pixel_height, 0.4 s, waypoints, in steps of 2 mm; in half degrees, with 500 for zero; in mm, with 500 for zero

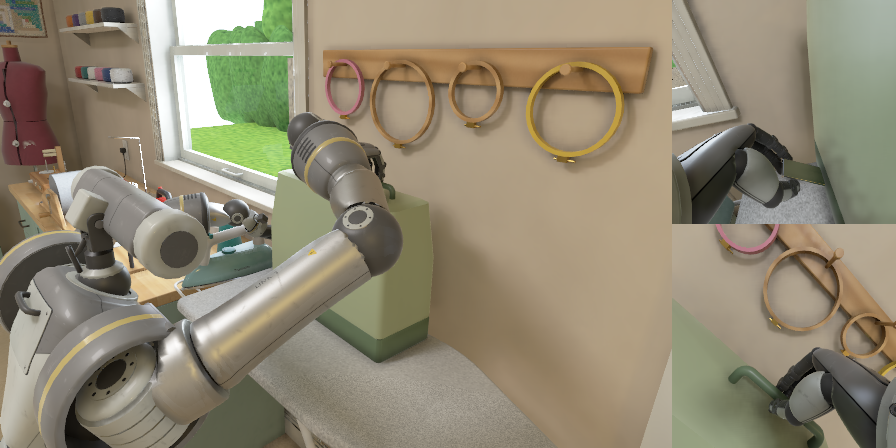R 71 245 959, 35 90 27, 70 -44 56, 5, tips 13 28 105, 17 45 106, 4 46 105, -11 47 103, -24 43 92. L -125 535 1227, 46 86 -22, -55 8 -83, 17, tips 12 -24 104, 19 -57 106, 4 -51 104, -10 -48 102, -23 -50 92. Camera 1478, 0 34 94, 100 -1 0

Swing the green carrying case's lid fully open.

R367179616500500500495t502518494i500489496m500495498r501496498l500499499 L289256468499498506485t501495499i499508498m500500500r500500500l500500500
